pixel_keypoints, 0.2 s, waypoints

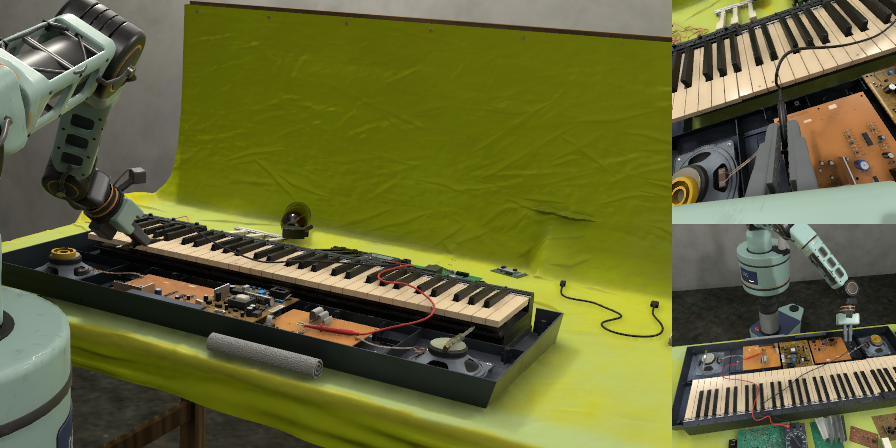R -337 37 1813, 40 53 74, 81 18 -56, 7. Camera 1315, 6 -97 -23

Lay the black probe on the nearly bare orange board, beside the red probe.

R284477496316529496325533497
